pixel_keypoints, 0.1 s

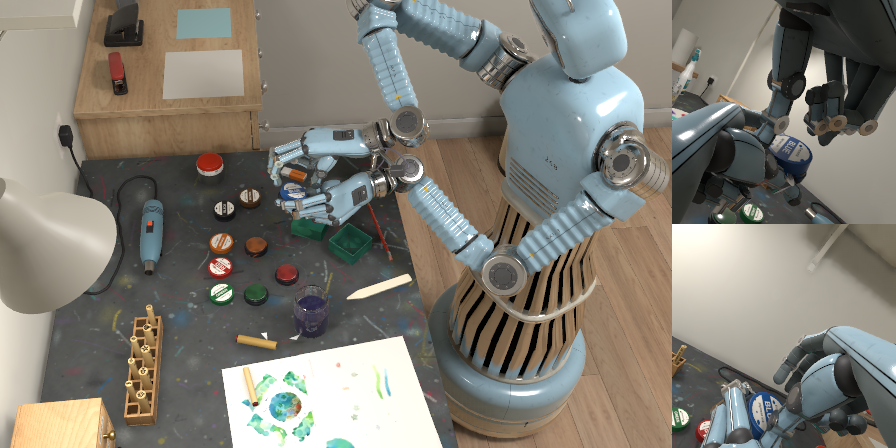R -74 -83 1406, -35 71 61, -94 -25 -24, 63, tips 16 49 128, 26 129 127, 7 129 127, -9 63 71, -21 61 62. L -87 -55 1450, -90 -7 43, 41 -48 77, 21, tips 18 -75 126, 26 -133 128, 6 -94 123, -10 -65 58, -22 -62 51. Camera 1216, 4 -67 -74

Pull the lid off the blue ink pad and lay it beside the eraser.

R481372504483452504440434504t500499500i500500500m500500500r500500499l501500500 L509463500459454496454462504t504481494i497538494m500499500r500500500l501500500
